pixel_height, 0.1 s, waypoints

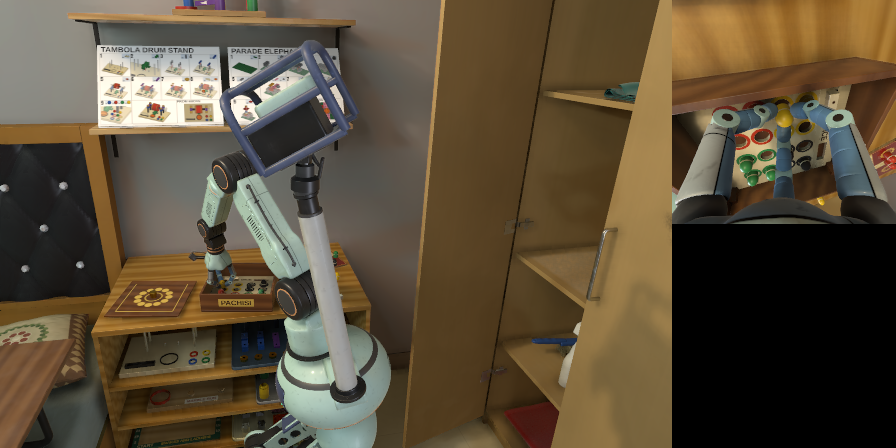R -405 814 1484, 1 97 23, 55 -19 81, 17, tips 0 -17 145, 15 8 145, -14 8 146. Base. Camera 858, 0 36 93, 100 -1 0

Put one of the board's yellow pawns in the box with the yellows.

R222284034500499500485t500508496i490494495m510494495 B500500500
